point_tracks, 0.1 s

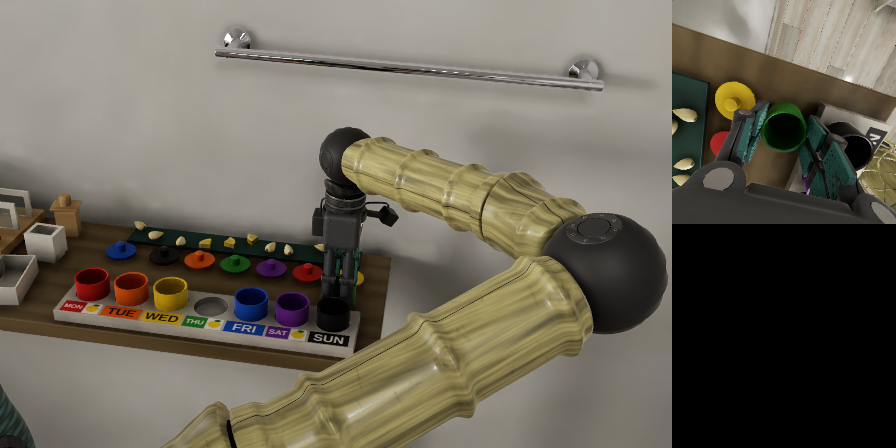R 7 98 1201, -5 87 49, -14 48 -86, 50. Camera 714, 5 -87 -49
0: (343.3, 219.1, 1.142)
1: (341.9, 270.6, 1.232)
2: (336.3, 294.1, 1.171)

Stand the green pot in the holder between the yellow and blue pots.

0: (343.3, 215.0, 1.138)
1: (341.9, 267.4, 1.226)
2: (336.5, 289.9, 1.168)
